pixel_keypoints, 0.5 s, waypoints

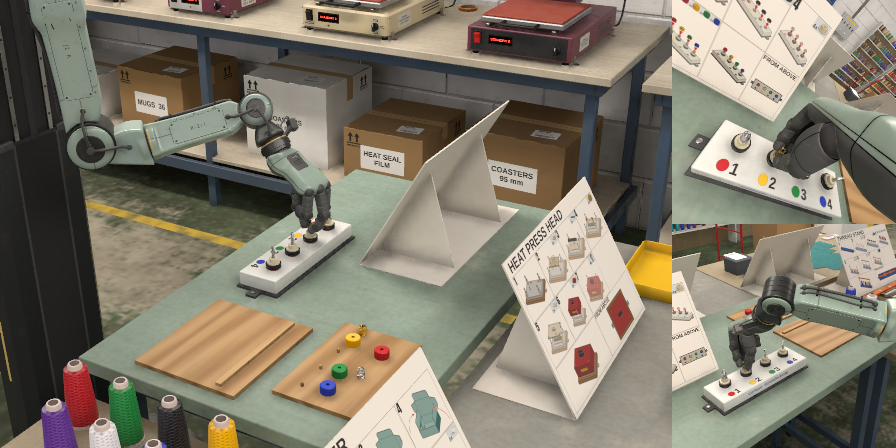R -55 -4 2099, 2 90 44, 77 27 -58, 6, tips 19 43 149, 30 67 151, 8 70 150, -13 49 74. Base. Camera 988, -2 -90 -43

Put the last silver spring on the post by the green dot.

R472417500466491502481499497t500493500i500511500m500507500r500499504 B500500500
